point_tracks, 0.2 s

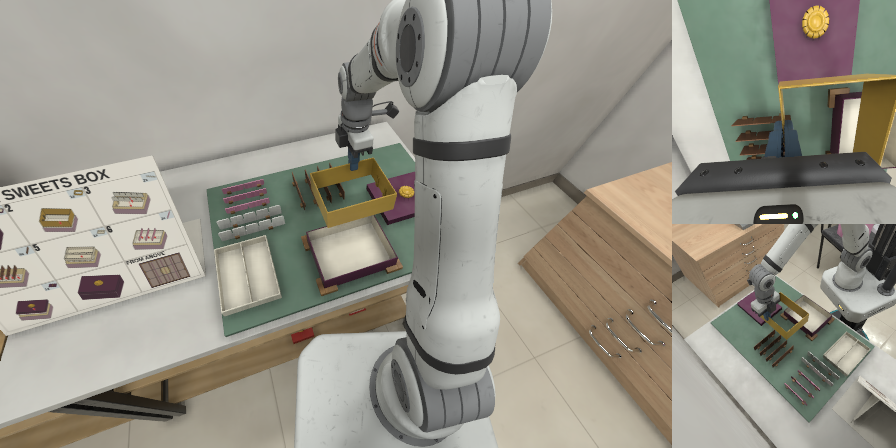R 46 -158 761, 0 59 81, 34 76 -55, 2. Camera 651, 0 -59 -80
0: (354.5, 124.4, 0.664)
1: (350.7, 160.8, 0.768)
2: (353.8, 166.2, 0.755)

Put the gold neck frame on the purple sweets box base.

0: (348.3, 140.2, 0.630)
1: (345.2, 176.7, 0.732)
2: (348.0, 182.0, 0.721)
